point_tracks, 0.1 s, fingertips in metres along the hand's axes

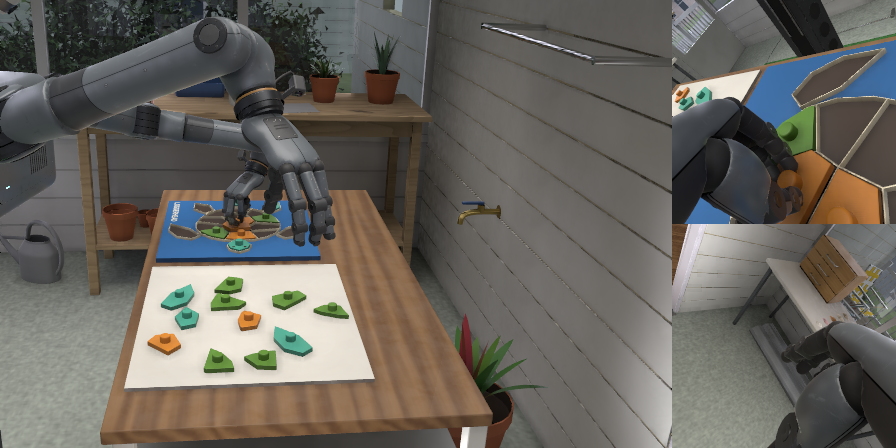R -55 -8 961, -5 94 35, 62 30 -73, 96, tips 17 -13 122, 29 106 123, 6 107 125, -18 107 121. L -276 -13 2037, -6 94 33, 55 -24 80, 11, tips 17 -33 123, 25 -62 124, 6 -60 123, -14 -43 56. Base. Camera 1560, 4 -94 -35
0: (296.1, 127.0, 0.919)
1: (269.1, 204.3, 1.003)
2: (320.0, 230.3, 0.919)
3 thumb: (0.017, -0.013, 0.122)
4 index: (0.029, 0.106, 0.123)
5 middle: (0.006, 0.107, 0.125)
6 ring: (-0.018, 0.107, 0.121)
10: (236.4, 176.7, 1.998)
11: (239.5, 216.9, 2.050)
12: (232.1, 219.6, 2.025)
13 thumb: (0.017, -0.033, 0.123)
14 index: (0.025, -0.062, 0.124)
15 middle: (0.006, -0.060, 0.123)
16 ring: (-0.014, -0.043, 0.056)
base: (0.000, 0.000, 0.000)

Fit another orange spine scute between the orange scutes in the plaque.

0: (296.2, 127.1, 0.919)
1: (269.2, 204.3, 1.003)
2: (320.2, 230.4, 0.919)
4 index: (0.029, 0.106, 0.124)
10: (236.3, 179.0, 2.000)
11: (238.1, 219.5, 2.047)
12: (233.4, 221.3, 2.031)
13 thumb: (0.019, -0.049, 0.117)
14 index: (0.024, -0.053, 0.121)
15 middle: (0.006, -0.053, 0.120)
16 ring: (-0.013, -0.043, 0.056)
